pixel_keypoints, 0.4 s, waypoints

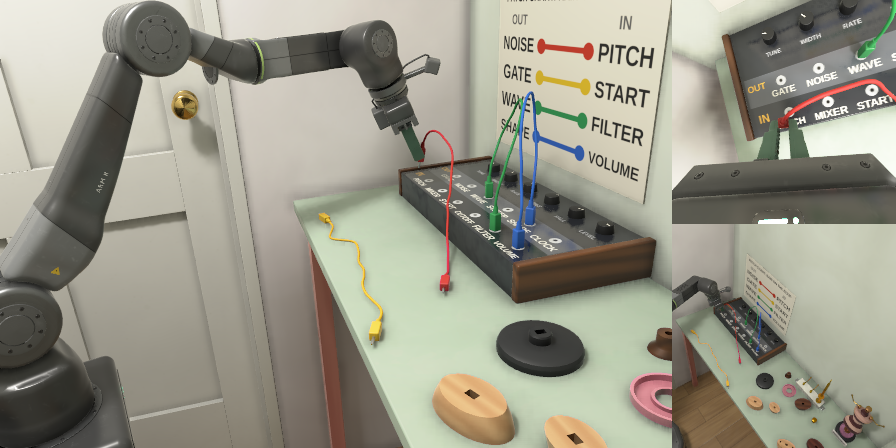R 155 -139 1059, 44 76 49, 6 52 -85, 12. Base. Camera 401, -8 -92 -38

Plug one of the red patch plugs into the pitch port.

R554326513583399500586403509 B500500500
